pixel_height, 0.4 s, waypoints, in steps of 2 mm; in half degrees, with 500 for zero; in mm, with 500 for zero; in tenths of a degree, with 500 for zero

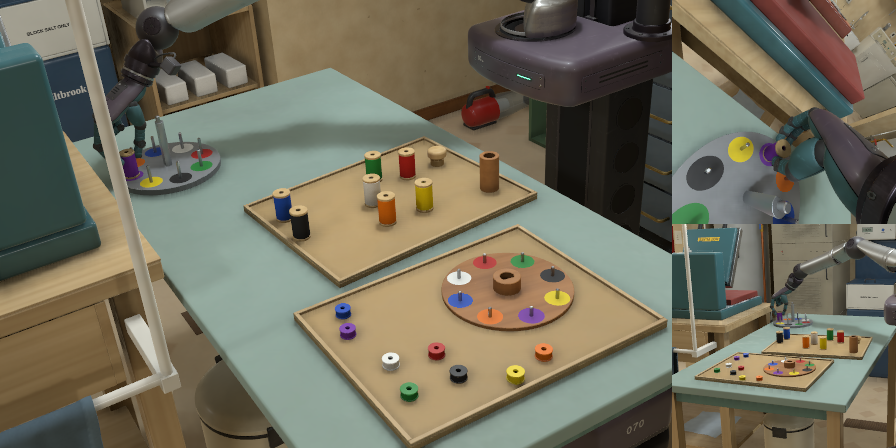R -450 664 1441, 0 100 0, -83 0 -56, 22, tips 15 28 124, 24 65 125, 6 64 125, -10 43 56, -22 42 51. Base. Camera 1501, -5 51 86, 100 10 0

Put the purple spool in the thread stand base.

R125148425500500500509t500494500i500506500m500506500r500499500l500500500 B500500500
